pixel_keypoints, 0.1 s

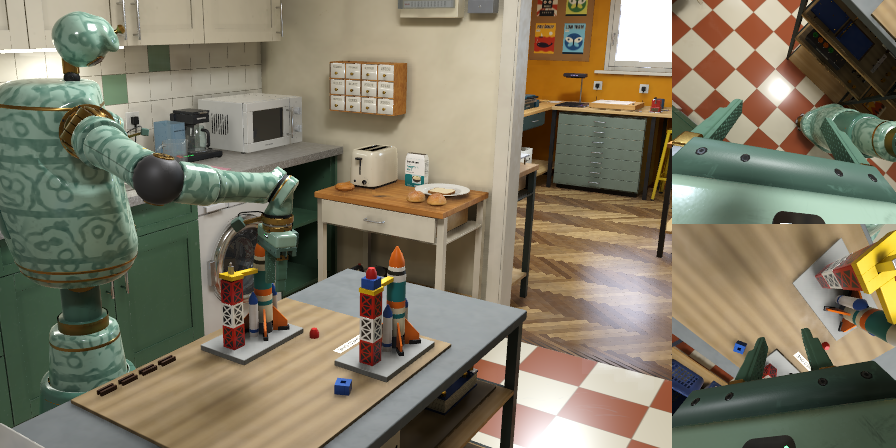R -133 126 1561, -5 97 26, -45 -25 86, 48. L -609 -136 2278, 50 84 20, -8 27 -96, 110. Base. Camera 759, 0 -96 -27

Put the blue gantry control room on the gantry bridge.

R453538486460625486453607490 L289386500 B500500500
